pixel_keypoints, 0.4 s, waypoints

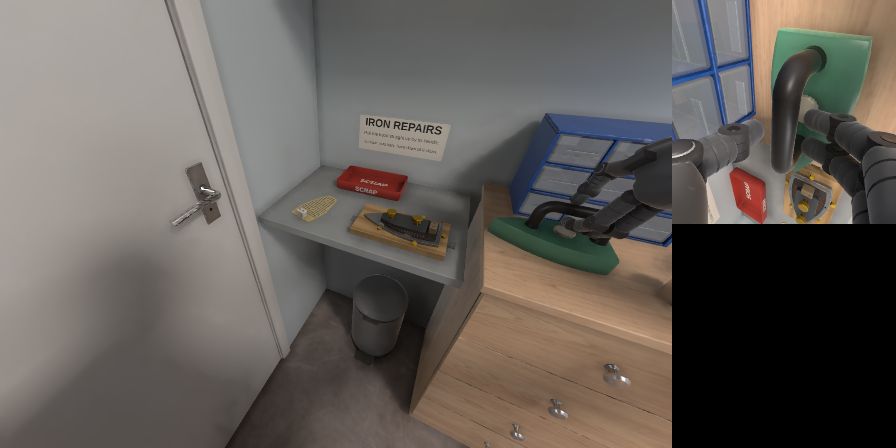R 485 -27 480, 0 37 93, -40 85 -34, 37, tips 0 -31 176, 15 28 178, -15 29 178. Base. Camera 1301, -1 -79 -61

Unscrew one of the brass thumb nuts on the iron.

R829407435752451447748482450t500503500i500499500m500499500 B500500500
